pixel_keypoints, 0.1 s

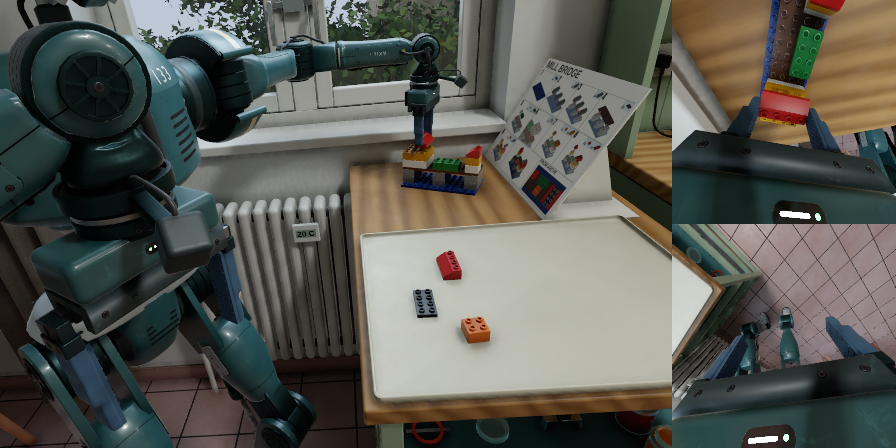R -126 102 342, 9 88 47, -53 44 -73, 110. L 223 -224 1094, 8 88 47, -47 45 -76, 62. Base. Camera 1315, -9 -88 -47

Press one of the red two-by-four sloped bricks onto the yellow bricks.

R294491500 L587301505582380508590367501 B500500500
